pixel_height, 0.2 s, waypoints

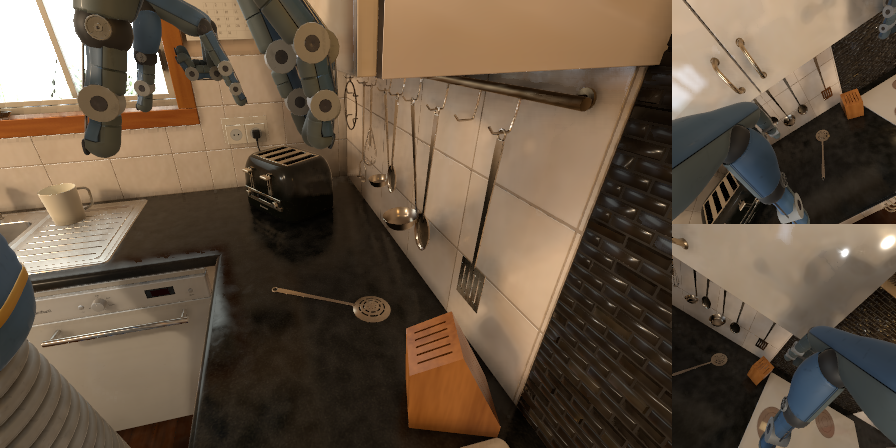R -116 66 313, 0 100 0, 98 0 22, 154, tips 26 -17 196, 37 167 199, 7 168 200, -22 168 194. L -289 96 710, 0 100 0, -98 0 -22, 110, tips 27 18 196, 27 -167 197, 11 -70 120, -18 -64 107. Camera 611, -1 48 87, 100 2 0

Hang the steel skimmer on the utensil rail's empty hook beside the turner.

R216152519 L195111488500500500499t500500500i500500500m500500500r500500501
